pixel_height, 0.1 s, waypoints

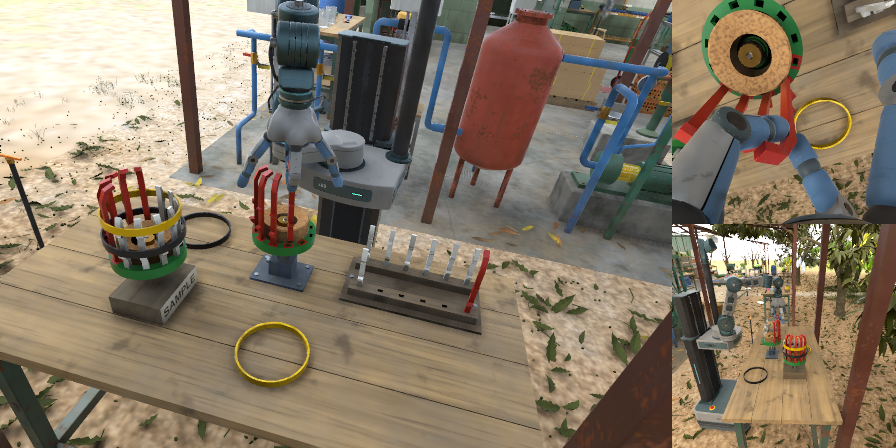R -49 410 749, 0 100 0, 18 0 -98, 2, tips 0 -7 156, 97 0 156, 0 14 157, -97 0 156. Base. Camera 714, 6 56 83, 99 -10 0

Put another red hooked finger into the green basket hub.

R290183298500503500498t500511494i500500500m500480489r500500500 B500500500
